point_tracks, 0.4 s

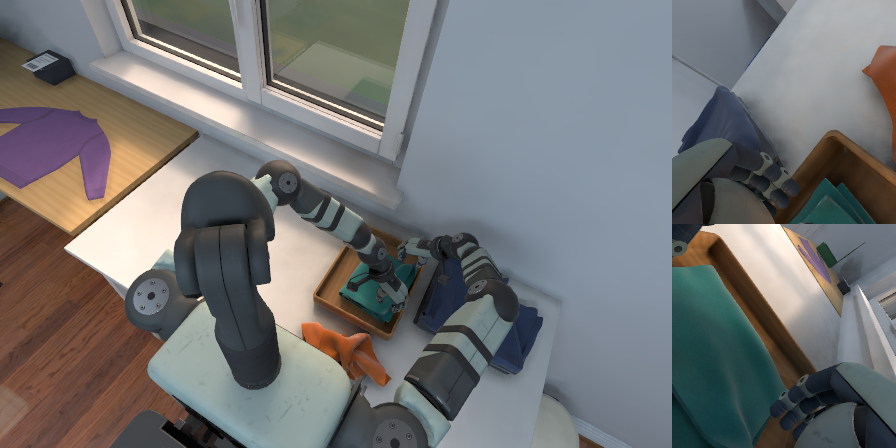R 214 110 1128, -10 52 85, -86 -48 19, 28, tips 12 19 104, 18 60 105, 3 60 105, -11 60 102. L 138 216 1045, -14 55 82, -86 -48 18, 23, tips 12 -22 105, 18 -57 105, 4 -57 105, -11 -58 102. Base. Camera 1028, 7 -60 -80
0: (420.1, 241.0, 1.026)
1: (415.7, 264.7, 1.124)
2: (401.0, 256.5, 1.133)
3: (0.012, 0.019, 0.104)
4: (0.018, 0.060, 0.105)
5: (0.003, 0.060, 0.105)
6: (-0.011, 0.060, 0.102)
10: (398.0, 284.1, 0.946)
11: (379.0, 298.7, 1.049)
12: (393.0, 307.0, 1.041)
13: (0.012, -0.022, 0.105)
14: (0.018, -0.057, 0.105)
15: (0.004, -0.057, 0.105)
16: (-0.011, -0.058, 0.102)
base: (0.000, 0.000, 0.000)

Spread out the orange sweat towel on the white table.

0: (420.7, 234.7, 1.007)
1: (418.5, 260.4, 1.103)
2: (400.7, 250.8, 1.114)
3: (0.012, 0.015, 0.104)
4: (0.018, 0.063, 0.105)
5: (0.003, 0.063, 0.105)
6: (-0.011, 0.064, 0.102)
10: (399.1, 278.6, 0.927)
11: (379.1, 294.1, 1.029)
12: (395.7, 303.6, 1.020)
13: (0.012, -0.019, 0.105)
14: (0.018, -0.060, 0.105)
15: (0.004, -0.060, 0.105)
16: (-0.011, -0.060, 0.102)
